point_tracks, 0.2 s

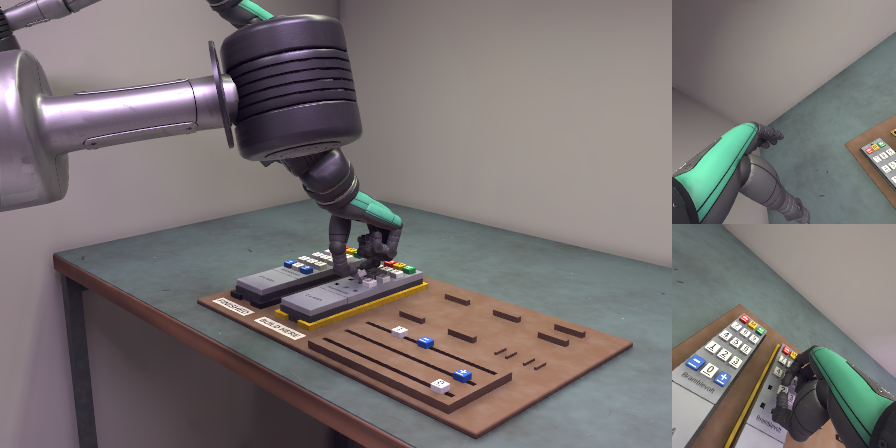R 34 71 1021, 1 96 27, 74 -18 65, 3, tips 18 33 107, 18 57 109, 7 44 65, -10 41 58, -22 41 52. L -107 -217 1174, 1 96 26, -71 19 -67, 96, tips 15 12 123, 21 -106 124, 4 -106 125, -13 -107 122, -28 -104 102. Base. Camera 378, -1 -96 -26
0: (360.1, 189.0, 0.989)
1: (353.8, 277.4, 1.014)
2: (365.9, 273.6, 1.028)
3: (0.018, 0.033, 0.107)
4: (0.018, 0.057, 0.109)
5: (0.007, 0.044, 0.065)
6: (-0.010, 0.041, 0.058)
7: (-0.022, 0.041, 0.052)
10: (263.6, 3.6, 1.143)
11: (236.3, 86.4, 1.135)
12: (294.2, 81.5, 1.213)
13: (0.015, 0.012, 0.123)
14: (0.021, -0.106, 0.124)
15: (0.004, -0.106, 0.125)
16: (-0.013, -0.107, 0.122)
17: (-0.028, -0.104, 0.102)
base: (0.000, 0.000, 0.000)

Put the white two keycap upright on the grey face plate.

0: (359.2, 190.8, 0.990)
1: (353.7, 278.9, 1.015)
2: (364.3, 275.5, 1.028)
3: (0.018, 0.035, 0.106)
4: (0.018, 0.054, 0.108)
5: (0.007, 0.044, 0.066)
6: (-0.010, 0.042, 0.058)
7: (-0.021, 0.040, 0.052)
10: (263.7, 3.8, 1.143)
11: (236.4, 86.5, 1.135)
12: (294.2, 81.6, 1.213)
